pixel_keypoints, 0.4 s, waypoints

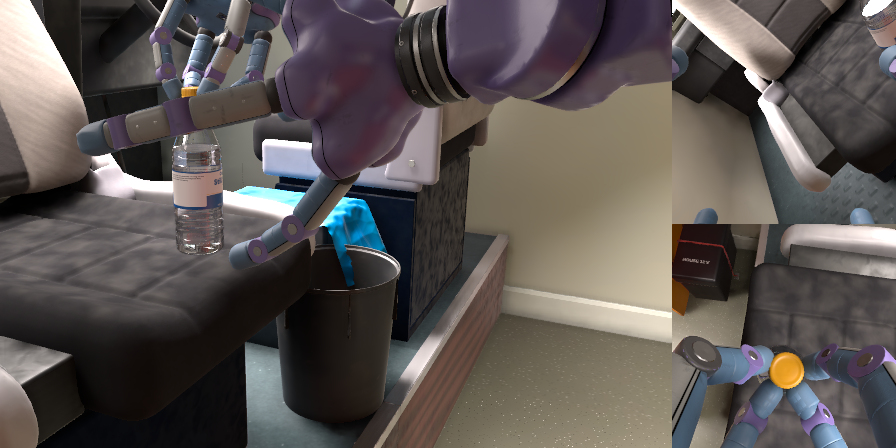R -165 -157 821, -22 94 -26, -53 11 84, 22, tips 0 -25 179, 24 8 178, 0 16 175, -14 -1 174. L -97 -81 535, -82 12 55, 52 -23 82, 195, tips 0 110 179, 110 0 179, 0 -110 179, -110 0 179. Camera 713, 1 -95 -30

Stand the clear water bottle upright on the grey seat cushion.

R392179505374295501359312510t500495500i505499500m500506500r494500500
